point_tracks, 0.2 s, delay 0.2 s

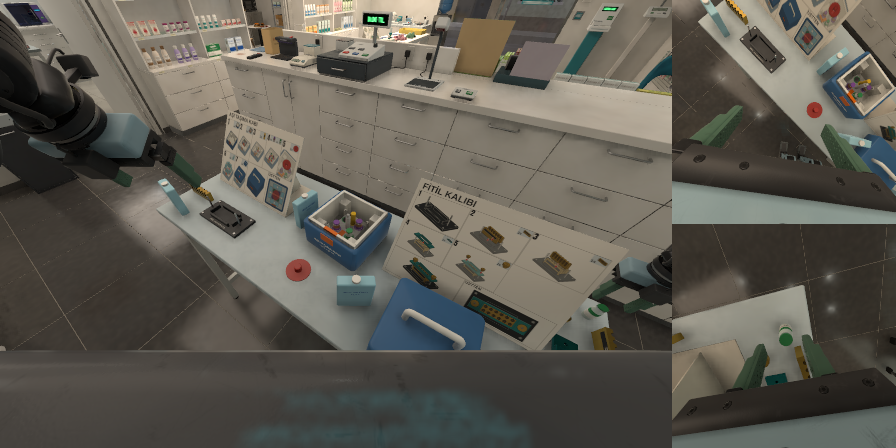R 684 188 550, 3 67 74, 82 41 -40, 50. L -299 -76 377, 0 31 95, 100 1 -1, 110. Base. Head 0 47. Camera 620, 0 -68 -73
0: (665.7, 275.3, 0.461)
1: (595.1, 291.9, 0.564)
2: (632.5, 307.6, 0.536)
10: (79.8, 126.9, 0.262)
11: (195.9, 178.3, 0.376)
12: (118.9, 177.7, 0.377)
base: (0.000, 0.000, 0.000)
head: (0.000, 0.820)

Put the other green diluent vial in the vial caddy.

0: (655.7, 281.8, 0.476)
1: (588.8, 296.8, 0.579)
2: (624.8, 312.2, 0.551)
10: (79.9, 127.0, 0.263)
11: (196.0, 178.3, 0.376)
12: (119.0, 177.8, 0.377)
